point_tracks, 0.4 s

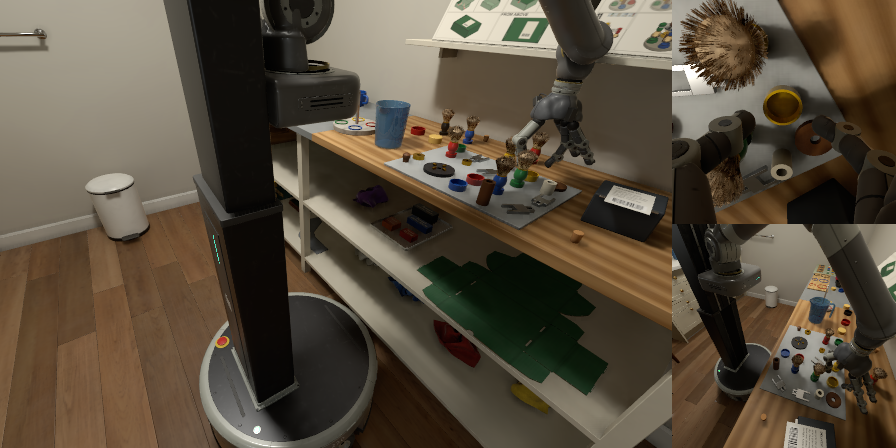R 569 -184 873, -4 84 55, 100 4 1, 56, tips 0 -41 176, 30 125 157, 0 38 178, -30 125 157. Base. Camera 1226, 3 -84 -55
0: (553.8, 114.5, 0.808)
1: (522.5, 157.5, 0.873)
2: (549.1, 158.6, 0.873)
3: (0.000, -0.041, 0.176)
4: (0.030, 0.125, 0.157)
5: (0.000, 0.038, 0.178)
6: (-0.030, 0.125, 0.157)
base: (0.000, 0.000, 0.000)

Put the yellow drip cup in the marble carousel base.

0: (552.9, 115.2, 0.809)
1: (521.9, 158.2, 0.875)
2: (548.5, 159.1, 0.875)
4: (0.030, 0.125, 0.156)
5: (0.000, 0.039, 0.178)
6: (-0.030, 0.125, 0.156)
base: (0.000, 0.000, -0.001)
